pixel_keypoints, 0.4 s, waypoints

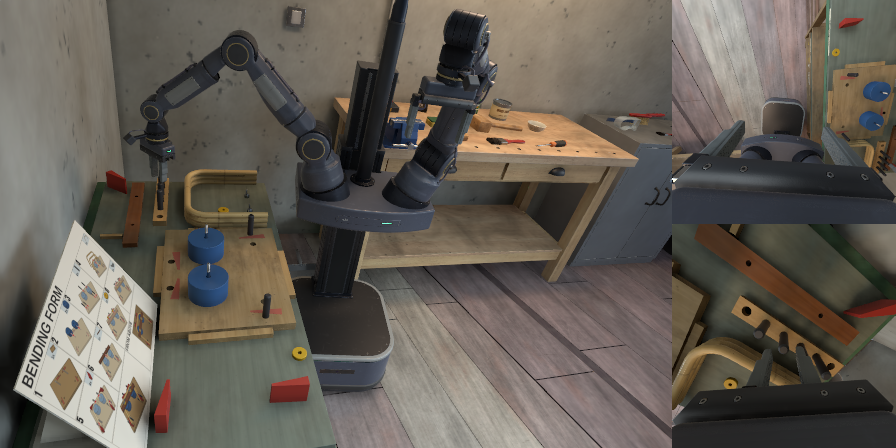R -570 -157 1443, -16 83 54, -81 -42 41, 33. L 221 -200 1010, -16 83 54, -98 -8 -17, 110. Base. Camera 1601, 16 -83 -54

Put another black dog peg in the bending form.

R322395518330449517319439517 L612287500 B500500500
